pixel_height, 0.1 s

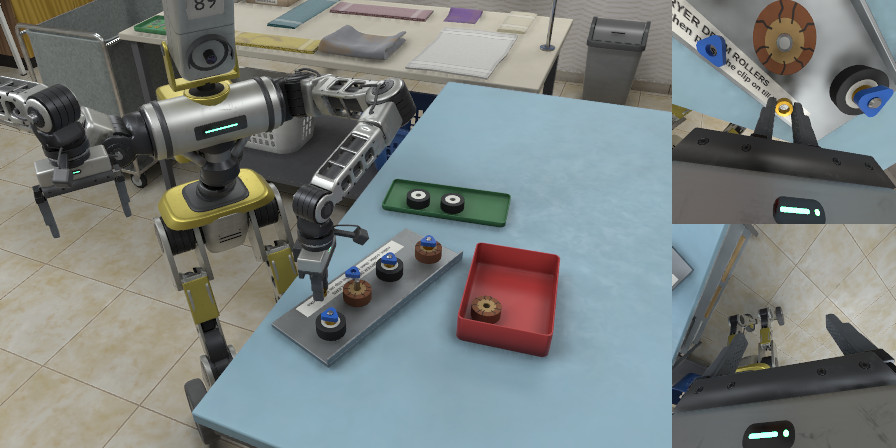R -452 610 885, 0 100 0, -89 0 -45, 110. L -71 846 946, 0 100 0, -24 0 -97, 23. Base. Camera 891, -3 59 81, 100 5 0

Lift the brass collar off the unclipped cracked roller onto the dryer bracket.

R090218282 L320295027500500500477 B500500500
